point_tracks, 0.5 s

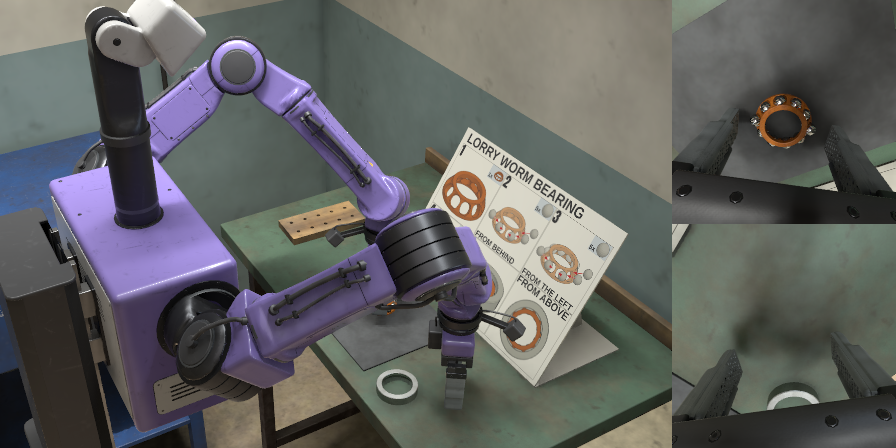R 193 257 1432, 1 83 56, -11 56 -82, 90. L 85 128 1628, 1 83 56, 11 -56 82, 87. Base. Camera 1911, -1 -83 -56
0: (457.7, 323.6, 1.365)
1: (452.5, 356.6, 1.477)
2: (452.3, 403.5, 1.387)
10: (381.5, 238.8, 1.561)
11: (382.1, 274.0, 1.672)
12: (378.1, 309.5, 1.584)
base: (0.000, 0.000, 0.000)

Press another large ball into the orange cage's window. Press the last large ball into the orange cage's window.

0: (429.7, 319.2, 1.369)
1: (426.6, 352.4, 1.481)
2: (424.7, 399.0, 1.391)
10: (381.6, 238.8, 1.561)
11: (382.3, 274.0, 1.672)
12: (378.1, 309.5, 1.584)
